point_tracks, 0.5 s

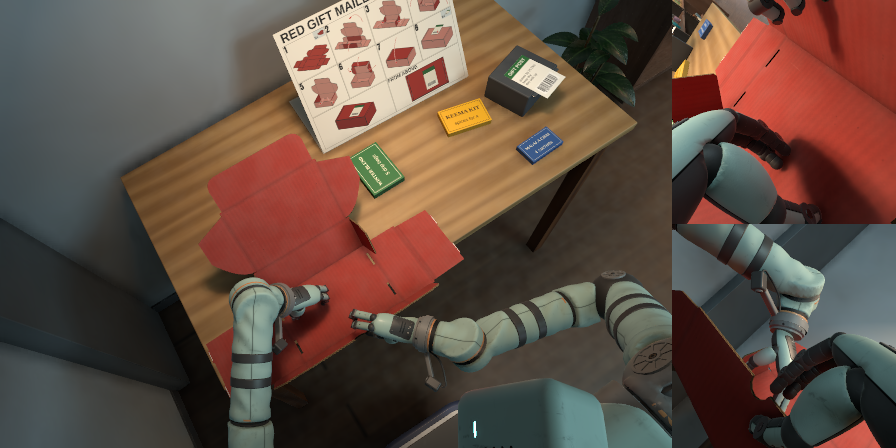R 51 199 967, -54 14 83, -77 -48 -42, 25, tips 16 19 104, 18 54 103, 3 60 104. L -57 177 1049, -1 44 90, -83 50 -25, 47, tips 12 -11 104, 17 -72 105, 3 -68 105. Base. Camera 1811, -12 -42 -90
0: (401.9, 328.0, 0.867)
1: (370.3, 330.6, 0.977)
2: (352.6, 321.4, 0.958)
3: (0.016, 0.019, 0.104)
4: (0.018, 0.054, 0.103)
5: (0.003, 0.060, 0.104)
10: (305.4, 289.6, 0.941)
11: (294.4, 316.4, 1.041)
12: (321.3, 299.3, 1.057)
13: (0.012, -0.011, 0.104)
14: (0.017, -0.072, 0.105)
15: (0.003, -0.068, 0.105)
base: (0.000, 0.000, 0.000)

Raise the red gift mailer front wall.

0: (380.3, 317.8, 0.881)
1: (358.3, 311.8, 0.999)
2: (342.2, 295.5, 0.982)
3: (0.011, 0.016, 0.105)
4: (0.018, 0.060, 0.106)
5: (0.003, 0.058, 0.106)
10: (306.8, 291.2, 0.954)
11: (294.4, 318.6, 1.051)
12: (320.7, 302.1, 1.070)
13: (0.013, -0.011, 0.104)
14: (0.020, -0.071, 0.106)
15: (0.003, -0.067, 0.106)
base: (0.000, 0.000, 0.001)
